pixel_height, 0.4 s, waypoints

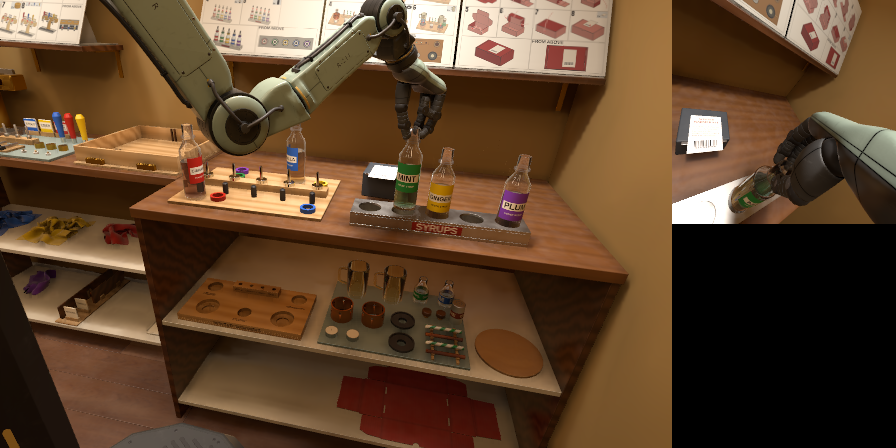R 190 196 890, 3 100 2, 86 -4 51, 17, tips 20 37 149, 31 72 150, 8 74 150, -13 52 67. Base. Camera 439, 2 45 89, 100 -4 0

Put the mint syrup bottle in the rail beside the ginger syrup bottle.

R412131240500500500485t504526491i497487495m499488495r500499500 B500500500
